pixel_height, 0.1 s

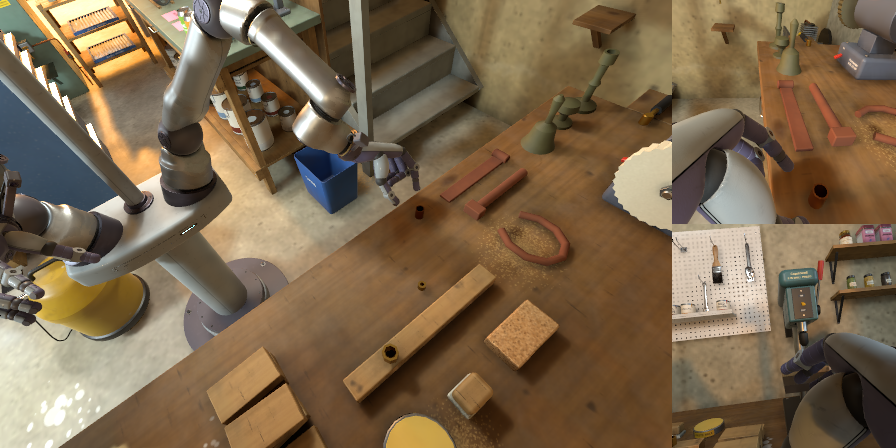R -471 392 225, 85 50 -19, 13 -54 -83, 106, tips 16 -12 136, 28 115 137, 6 116 138, -18 116 134. L 85 559 483, 36 78 -51, -72 -12 -69, 23, tips 16 -20 136, 25 -83 138, 6 -37 98, -11 -31 88. Camera 611, -10 80 59, 99 12 0

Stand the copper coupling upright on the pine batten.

R063275219 L403191052501500499501t500500500i500501500m500500500r500500499
